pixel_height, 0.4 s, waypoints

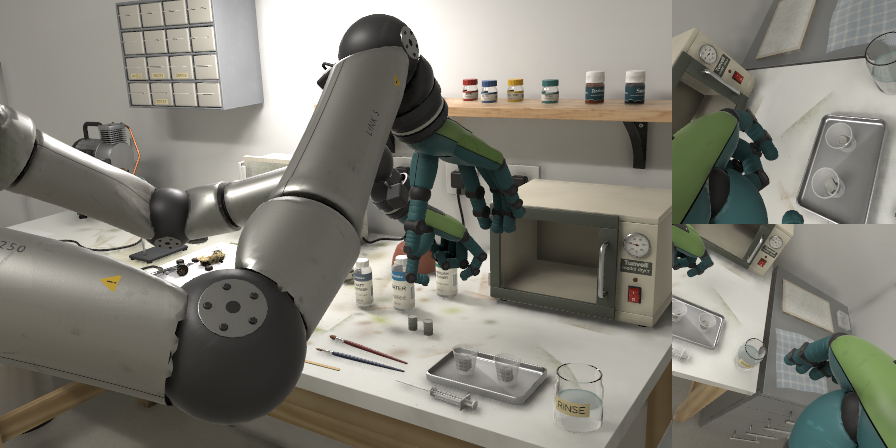R 112 227 754, 0 100 0, 81 0 59, 96, tips 15 -12 123, 21 106 124, 4 106 125, -13 107 122, -28 104 102. L 140 394 1030, 0 100 2, -99 1 -15, 30, tips 16 -16 107, 16 -78 107, 6 -44 74, -10 -40 66, -21 -39 60. Camera 548, -2 27 96, 100 6 0

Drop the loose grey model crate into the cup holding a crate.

R452230321 L442282157500500501501t500500500i500500501m500500500r500500499l500500499
